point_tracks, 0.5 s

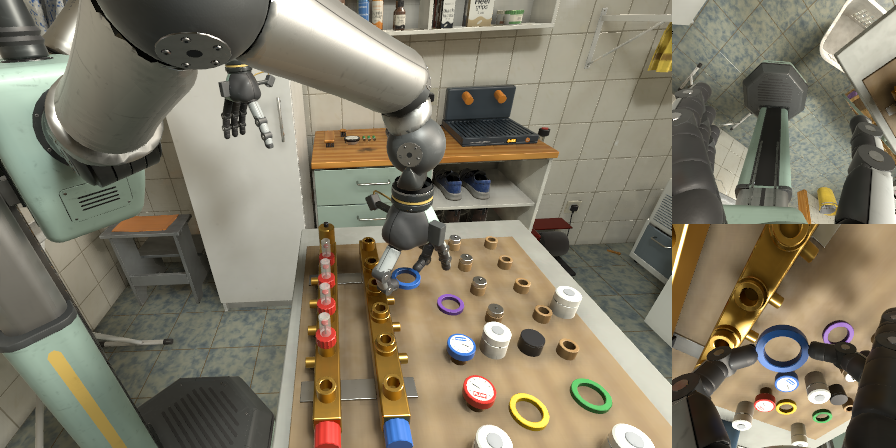R 119 94 578, 5 85 53, 76 -38 53, 43, tips 0 -33 129, 23 91 138, 0 28 130, -23 82 143. L -211 -218 845, 4 85 52, 72 34 -61, 126, tips 0 76 145, 23 -74 147, 0 -74 147, -23 -74 147. Base. Camera 482, -4 -85 -52
0: (409.5, 217.5, 0.515)
1: (392.5, 287.3, 0.561)
2: (417.0, 269.9, 0.595)
3: (0.000, -0.033, 0.129)
4: (0.023, 0.091, 0.138)
5: (0.000, 0.028, 0.130)
6: (-0.023, 0.082, 0.143)
10: (240.6, 83.2, 0.783)
11: (267.0, 140.6, 0.800)
12: (233.6, 129.9, 0.889)
13: (0.000, 0.076, 0.145)
14: (0.023, -0.074, 0.147)
15: (0.000, -0.074, 0.147)
16: (-0.023, -0.074, 0.147)
base: (0.000, 0.000, 0.000)

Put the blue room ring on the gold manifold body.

0: (391.6, 251.4, 0.431)
1: (373.6, 324.4, 0.486)
2: (403.2, 313.1, 0.501)
3: (0.000, -0.030, 0.129)
4: (0.023, 0.092, 0.138)
5: (0.000, 0.025, 0.129)
10: (240.4, 83.1, 0.782)
11: (267.0, 140.6, 0.799)
12: (233.5, 129.8, 0.889)
